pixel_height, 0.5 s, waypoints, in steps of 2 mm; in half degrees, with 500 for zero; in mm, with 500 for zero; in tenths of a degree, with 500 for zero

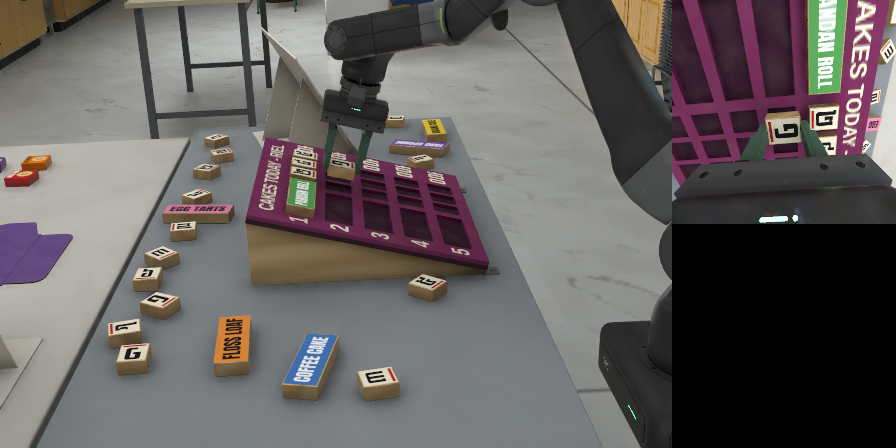R -14 491 1490, -26 97 0, -97 -26 0, 45. Base. Camera 1424, -2 38 93, 100 5 0

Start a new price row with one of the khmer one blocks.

R340174456500500500489 B500500500
